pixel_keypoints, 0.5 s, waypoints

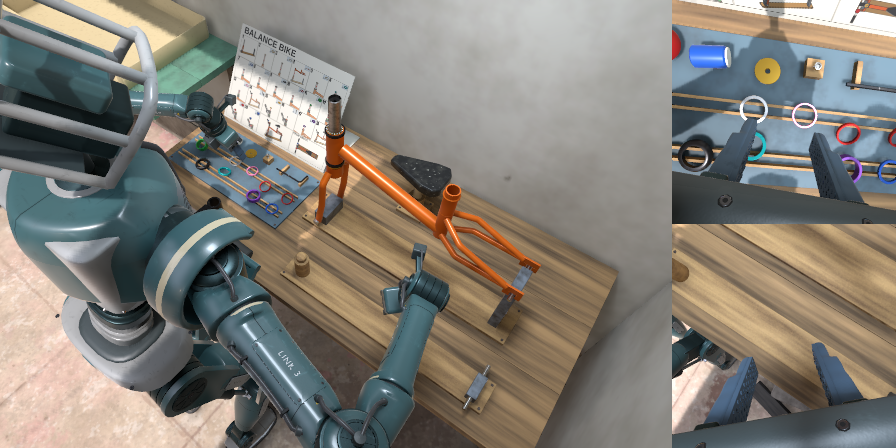R 138 162 993, -5 23 97, 99 -11 8, 54. L -289 -210 1370, 22 37 90, 73 55 -41, 52. Base. Camera 1106, 0 -57 -82

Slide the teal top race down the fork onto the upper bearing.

R577608500 L372376539398416537382399536 B500500500
